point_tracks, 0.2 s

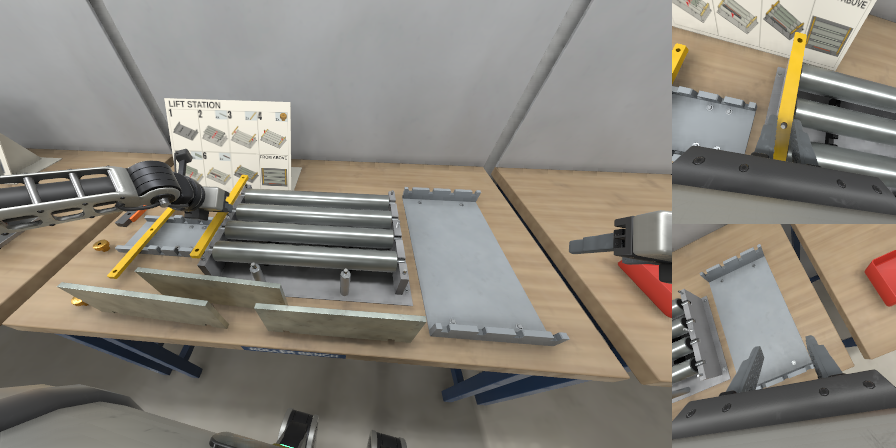R 407 42 337, 15 20 97, 96 20 -19, 60. L -296 -42 585, 5 12 99, 100 5 -5, 20. Base. Head 11 46. Camera 502, 0 -70 -72
0: (729.8, 241.1, 0.221)
1: (574.6, 245.2, 0.344)
2: (637.5, 256.8, 0.329)
10: (190.2, 195.6, 0.466)
11: (229.2, 207.1, 0.584)
12: (214.4, 206.4, 0.586)
base: (0.000, 0.000, 0.000)
head: (0.200, 0.801)

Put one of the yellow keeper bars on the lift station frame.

0: (730.4, 241.4, 0.220)
1: (574.9, 245.3, 0.344)
2: (637.8, 256.9, 0.329)
10: (191.6, 197.8, 0.469)
11: (226.5, 208.6, 0.588)
12: (219.1, 208.2, 0.589)
